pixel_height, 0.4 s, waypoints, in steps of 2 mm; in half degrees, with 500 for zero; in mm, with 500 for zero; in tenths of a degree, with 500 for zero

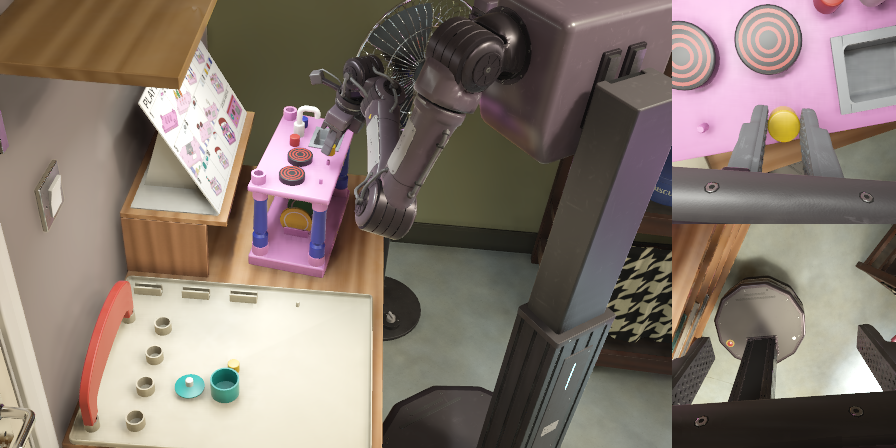R 404 775 1621, 0 100 0, 85 0 53, 110. L 54 955 1445, -27 95 14, 45 0 89, 24. Base. Camera 1995, 4 63 77, 100 -7 0

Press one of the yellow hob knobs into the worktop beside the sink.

R490044610500500500500 L328151511500500500489 B500500500
